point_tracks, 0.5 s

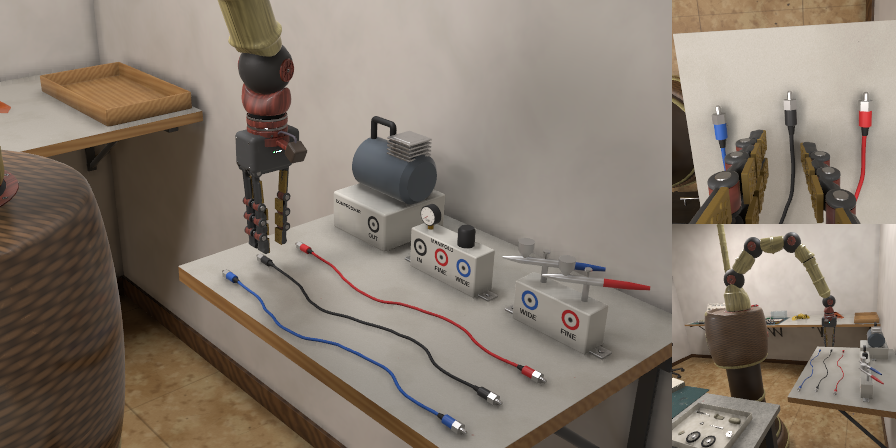R -108 17 1434, -1 91 40, 78 -25 58, 30. Base. Camera 686, 0 -91 -42
0: (267.2, 164.3, 1.385)
1: (256.3, 237.4, 1.419)
2: (281.3, 229.6, 1.448)
base: (0.000, 0.000, 0.000)

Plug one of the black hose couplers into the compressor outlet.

0: (265.3, 165.0, 1.395)
1: (254.9, 237.4, 1.430)
2: (279.6, 229.4, 1.459)
